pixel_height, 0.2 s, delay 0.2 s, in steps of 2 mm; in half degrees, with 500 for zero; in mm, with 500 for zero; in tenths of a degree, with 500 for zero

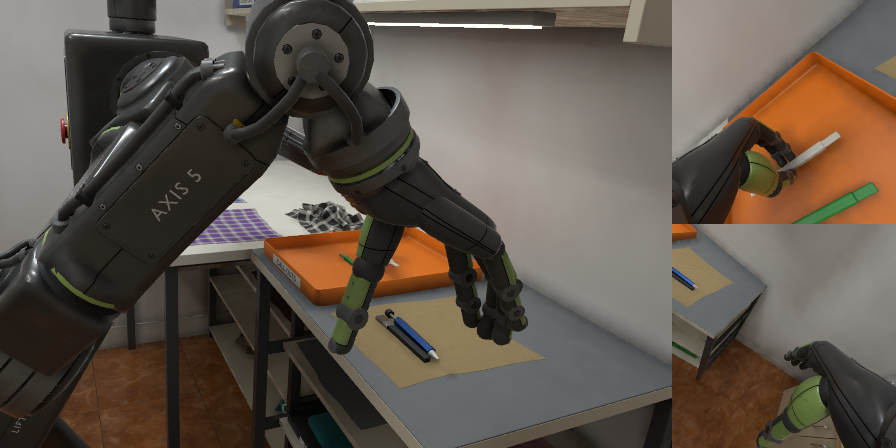R 73 199 385, 0 100 0, 91 0 41, 96, tips 15 -12 123, 21 106 124, 4 106 125, -13 107 122, -28 104 102. L 142 477 1306, 0 100 0, -90 0 -44, 8, tips 15 -34 125, 24 -56 126, 7 -56 126, -10 -42 56, -22 -42 51. Base. Camera 1318, 2 30 95, 100 -7 0

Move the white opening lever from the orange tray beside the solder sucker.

R413326560500500500500 L379248422500500500492t501488496i499506498m500506498r500500500l501501501 B500500500
